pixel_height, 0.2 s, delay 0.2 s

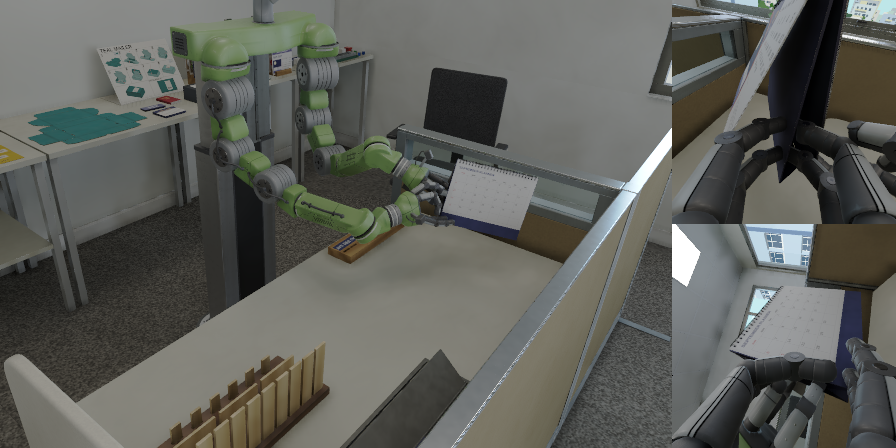R 326 664 1379, 90 -18 40, 23 97 -8, 29, tips 18 29 103, 18 74 147, -18 75 146, -18 -17 147. L 356 699 1437, 85 42 -32, -32 -9 -94, 0, tips 19 7 146, 18 -3 144, -18 -6 144, -18 5 146. Base. Camera 939, 2 48 88, 100 -4 0

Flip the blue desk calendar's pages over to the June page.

R444193283502497500501t500499499i500500499m500499500r500501500 L448198241499500499500t501471480i499525485m499532479r499464473 B500500500
